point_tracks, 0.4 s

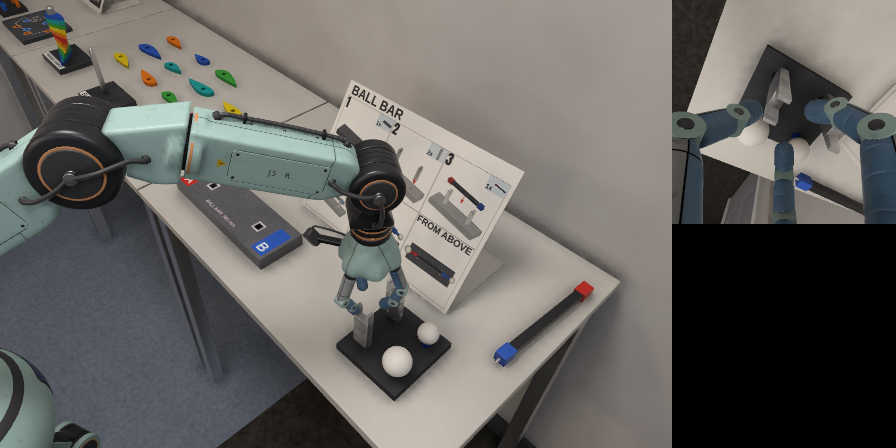R 51 119 859, 1 72 70, 73 -48 49, 40, tips 0 -28 146, 24 14 146, -24 14 146. Base. Camera 820, 0 -72 -70
0: (369.0, 245.5, 0.775)
1: (353.0, 306.5, 0.844)
2: (378.9, 286.4, 0.873)
3: (0.000, -0.028, 0.146)
4: (0.024, 0.014, 0.146)
5: (-0.024, 0.014, 0.146)
base: (0.000, 0.000, 0.000)

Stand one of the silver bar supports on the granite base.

0: (369.8, 255.6, 0.790)
1: (354.1, 314.9, 0.859)
2: (379.4, 294.6, 0.888)
4: (0.025, 0.014, 0.146)
5: (-0.025, 0.014, 0.146)
